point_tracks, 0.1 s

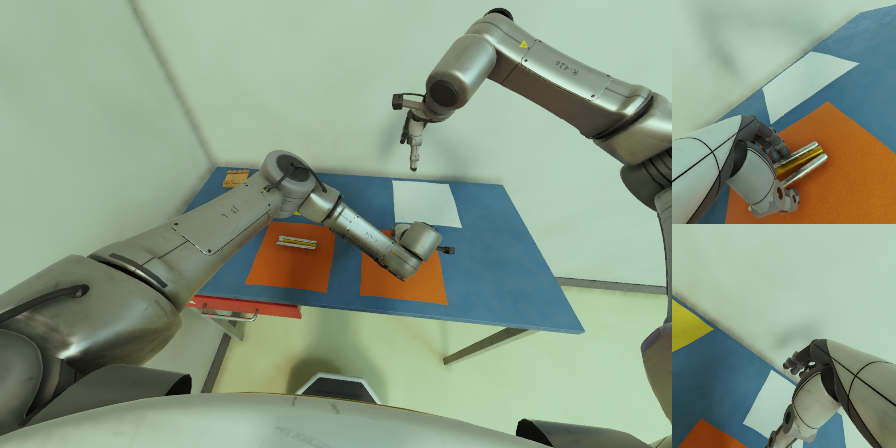R 189 -189 585, 0 64 77, 10 -76 64, 104, tips 9 -10 133, 25 112 135, 6 113 135, -11 113 131. L 225 90 761, 0 65 76, -6 76 -65, 51, tips 14 -22 134, 25 -88 136, 6 -90 135, -11 -88 131. Base. Head 6 50. Camera 795, 0 -64 -77
0: (421.1, 102.2, 0.493)
1: (410.1, 164.8, 0.545)
2: (405.3, 138.3, 0.624)
3: (0.009, -0.010, 0.133)
4: (0.025, 0.112, 0.135)
5: (0.006, 0.113, 0.135)
6: (-0.011, 0.113, 0.131)
10: (410.2, 227.0, 0.669)
11: (402.8, 258.4, 0.738)
12: (399.9, 240.9, 0.784)
13: (0.014, -0.022, 0.134)
14: (0.025, -0.088, 0.136)
15: (0.006, -0.090, 0.135)
16: (-0.011, -0.088, 0.131)
base: (0.000, 0.000, 0.000)
head: (0.106, 0.874)

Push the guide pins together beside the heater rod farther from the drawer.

0: (421.1, 102.2, 0.493)
1: (410.1, 164.8, 0.545)
2: (405.3, 138.2, 0.624)
10: (410.3, 227.3, 0.669)
11: (402.7, 257.7, 0.740)
12: (400.2, 242.0, 0.781)
13: (0.014, -0.026, 0.133)
14: (0.025, -0.084, 0.135)
15: (0.006, -0.086, 0.134)
head: (0.107, 0.874)
